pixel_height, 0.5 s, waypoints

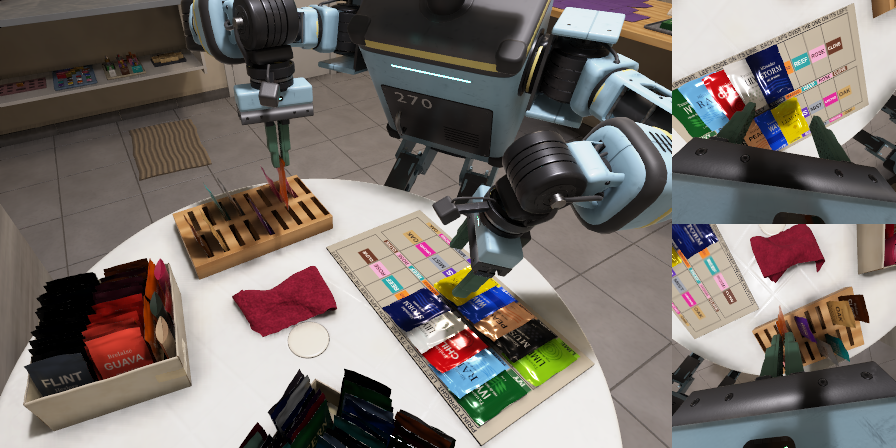R -93 368 582, 1 99 -11, -95 -2 -32, 5. L 189 460 424, -20 96 21, 13 -18 97, 76. Base. Camera 570, 0 66 75, 100 0 0

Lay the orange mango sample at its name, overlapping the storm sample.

R345194194482569453501 L451257175512563554500 B500500500
